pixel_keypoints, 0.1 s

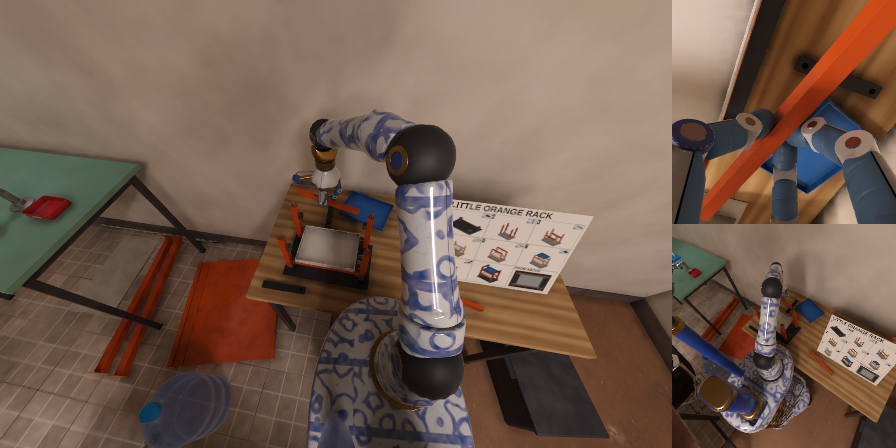R -32 -87 787, 0 58 81, 30 -78 56, 5, tips 0 -16 146, 2 6 144, -8 6 143. Base. Camera 1555, 0 -59 -81

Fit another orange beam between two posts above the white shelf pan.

R489422500488468492492455508t500529482i472479470m527483475 B486477500
